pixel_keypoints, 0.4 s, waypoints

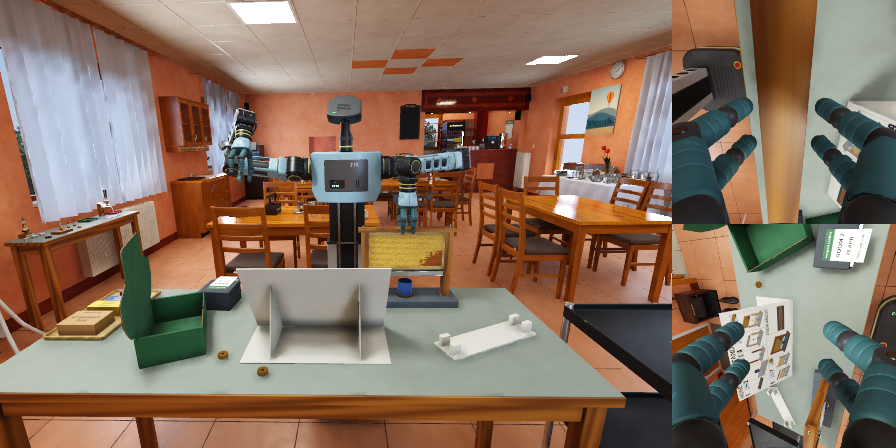R -342 -178 1173, 0 98 -22, 5 21 98, 63, tips 19 -40 131, 19 39 131, -19 39 131, -19 -39 131. L 255 14 1184, 2 97 24, -4 24 -97, 49, tips 18 33 130, 19 -33 130, -19 -33 131, -19 33 131. Base. Camera 590, -2 -97 -24

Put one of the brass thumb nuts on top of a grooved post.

R407379500402420505408430496t500500500i500501500m500501500r500499500 L570450497570504493567496502t500501500i500500501m500499500r500502500 B500500500
